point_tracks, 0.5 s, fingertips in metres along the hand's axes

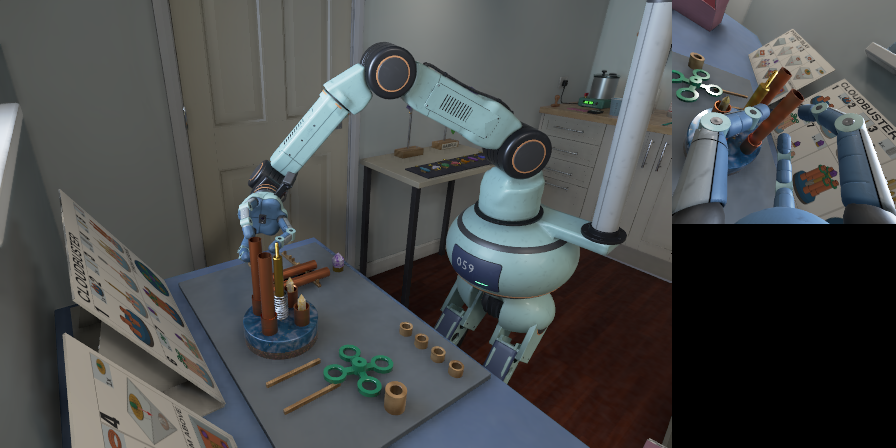R -137 36 715, 5 53 -85, -99 -10 -13, 38, tips 0 -27 147, 23 14 146, -23 14 146. Base. Camera 509, 1 -90 -43
0: (263.1, 209.4, 0.817)
1: (273.1, 245.4, 0.719)
2: (239.6, 242.2, 0.712)
3 thumb: (0.000, -0.027, 0.147)
4 index: (0.023, 0.014, 0.146)
5 middle: (-0.023, 0.014, 0.146)
base: (0.000, 0.000, 0.000)

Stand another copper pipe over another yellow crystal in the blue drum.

0: (274.3, 194.9, 0.843)
1: (292.2, 249.0, 0.801)
2: (270.5, 240.8, 0.759)
3 thumb: (0.000, -0.028, 0.147)
4 index: (0.022, 0.014, 0.146)
